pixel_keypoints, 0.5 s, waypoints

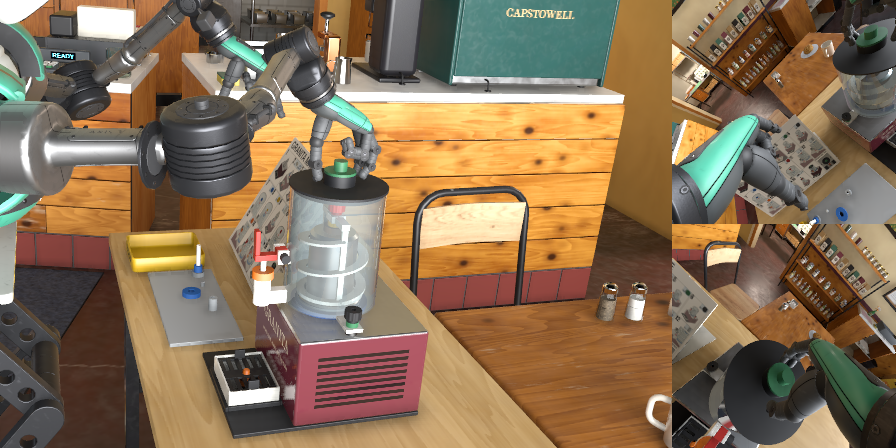R 5 -85 1336, -8 93 35, 87 -11 48, 62, tips 15 10 124, 24 86 125, 6 87 125, -10 40 65, -21 39 59. L -159 -210 1549, -9 93 35, -99 -3 -16, 72, tips 15 12 123, 15 -106 124, 6 -44 74, -10 -40 66, -22 -39 60. Base. Camera 790, 8 -93 -36

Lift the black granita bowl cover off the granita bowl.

R508315502480428503523422501t500501500i500498500m500496500r500500501l500500501 Lt500500500i500500500m500500501r500500501l500500500
